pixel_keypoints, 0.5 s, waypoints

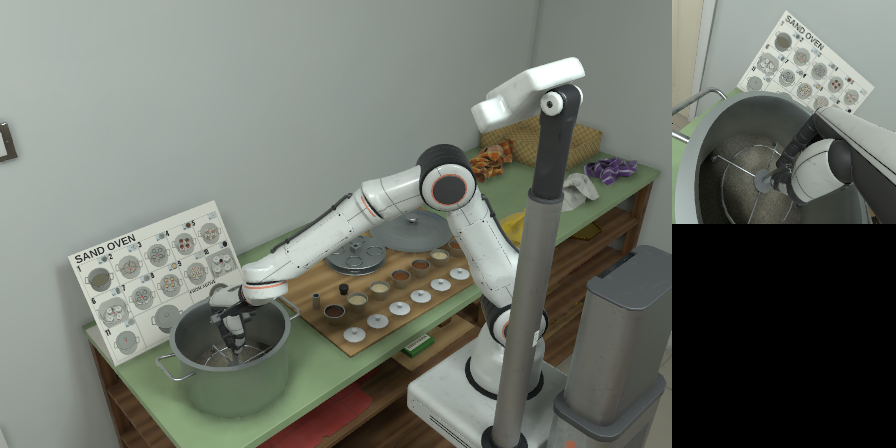R -243 282 1472, 0 85 53, -63 -41 66, 0, tips 21 51 177, 23 80 178, 9 64 89, -15 60 80, -31 60 72. Base. Camera 1110, -2 -86 -51

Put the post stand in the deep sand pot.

R392617499400682497393671502t500493500i499510499m500499506r501497506l500498505 B500500500
